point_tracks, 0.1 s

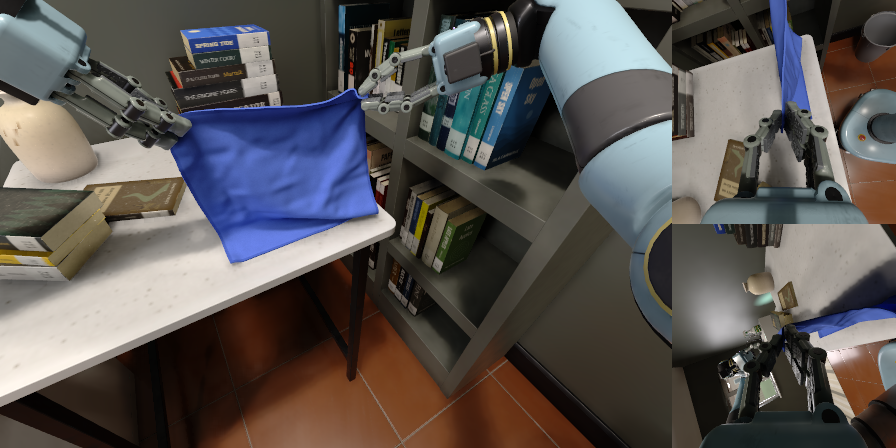R 43 -179 409, -90 20 39, 38 81 46, 3. L -189 -110 343, 53 32 78, 31 78 -54, 2. Head 15 42. Camera 1100, 0 -74 -67
0: (457.6, 58.6, 0.362)
1: (363.3, 86.4, 0.404)
2: (368.6, 102.7, 0.414)
10: (35.9, 46.6, 0.249)
11: (173.0, 134.1, 0.337)
12: (172.6, 122.3, 0.349)
head: (0.262, 0.732)

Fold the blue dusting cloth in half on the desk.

0: (436.0, 77.2, 0.397)
1: (351.9, 100.0, 0.442)
2: (356.2, 113.3, 0.451)
10: (56.4, 73.4, 0.281)
11: (177.2, 143.3, 0.372)
12: (176.1, 133.3, 0.382)
